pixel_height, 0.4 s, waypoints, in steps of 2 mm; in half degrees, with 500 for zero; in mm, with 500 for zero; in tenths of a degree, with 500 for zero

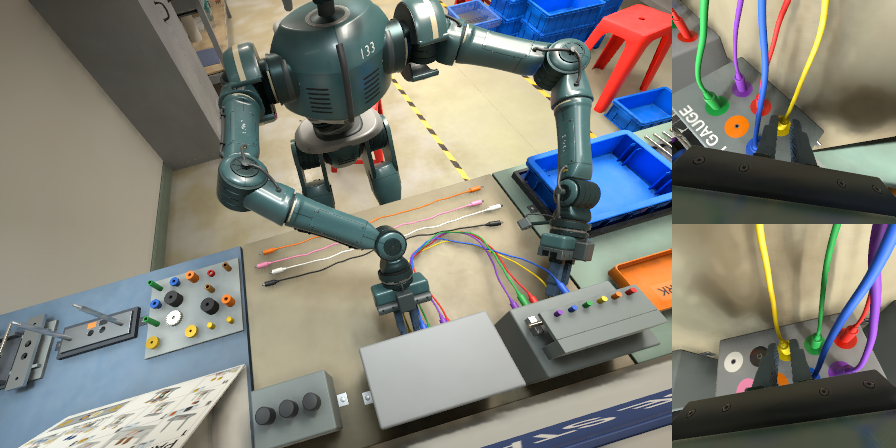R 65 684 166, 17 73 -66, 97 -1 24, 17. L 382 686 244, -22 61 -76, 81 55 21, 17. Base. Camera 1538, -12 82 55, 99 14 0

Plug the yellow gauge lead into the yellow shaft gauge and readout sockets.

R399311443500511500501 L555267440503489489499
